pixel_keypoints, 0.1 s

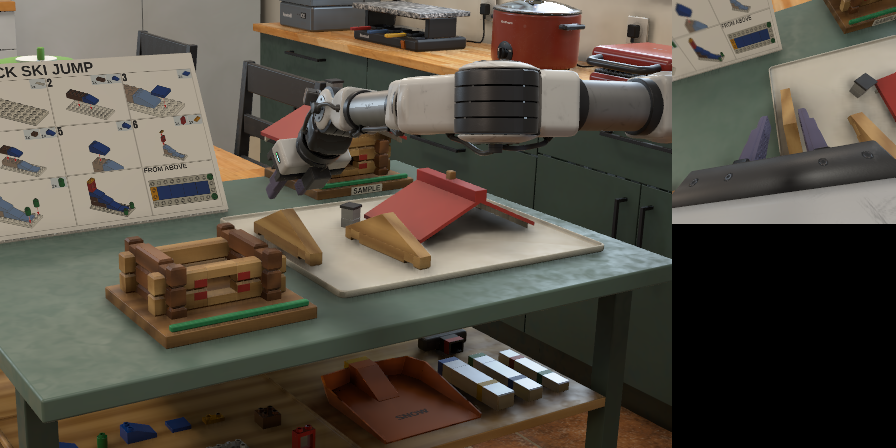R -76 -56 1733, -38 45 81, 87 -13 48, 40. Base. Camera 545, 2 -96 -28

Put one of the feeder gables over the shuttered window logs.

R480396505434456505468450505
